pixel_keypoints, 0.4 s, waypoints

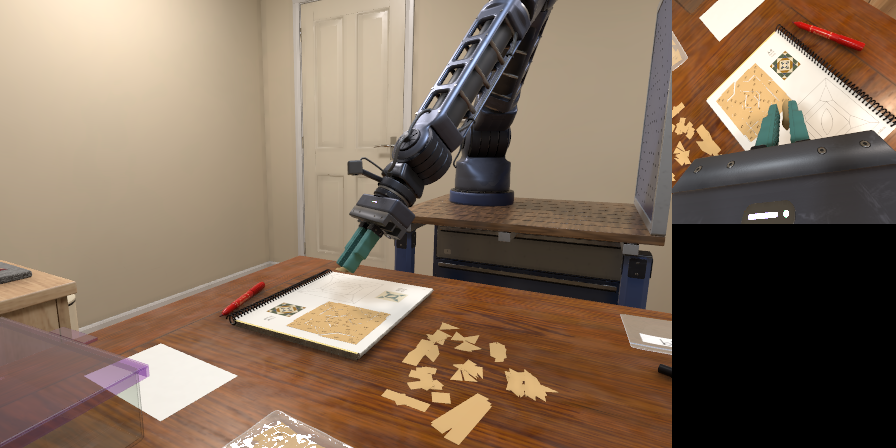R 20 63 704, -57 81 -14, -43 -15 89, 14. Camera 268, -1 -98 -18

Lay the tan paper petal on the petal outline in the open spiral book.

R543493570506575597502568590
